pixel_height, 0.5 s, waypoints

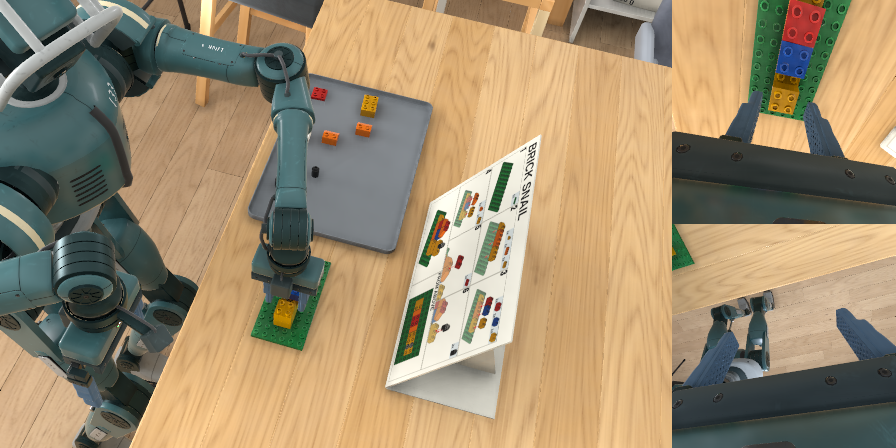R -206 915 438, 0 100 0, -28 0 -96, 110. L 10 1169 679, 0 100 0, 96 0 -27, 47. Base. Camera 1241, 7 81 58, 100 -8 0

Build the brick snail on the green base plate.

R114355326 L307240103500500500500 B500500500
